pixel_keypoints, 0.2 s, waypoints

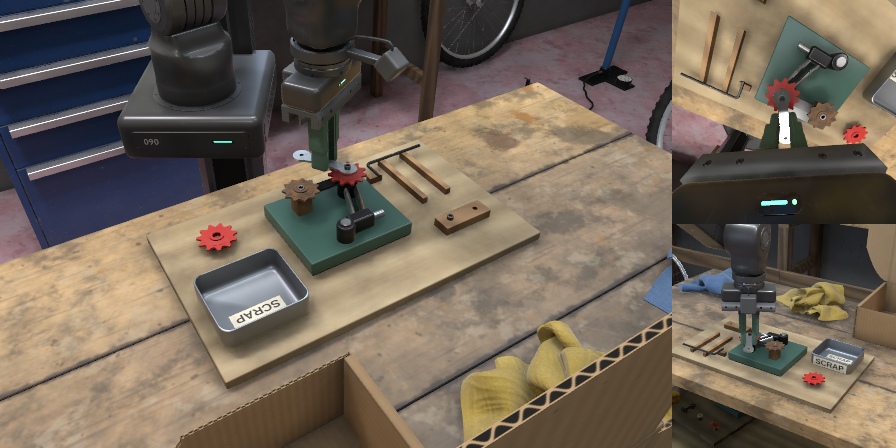R -14 -85 734, 0 76 65, -45 58 -68, 13. Camera 491, 0 -76 -65

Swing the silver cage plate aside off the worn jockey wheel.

R486265501500376518473420482
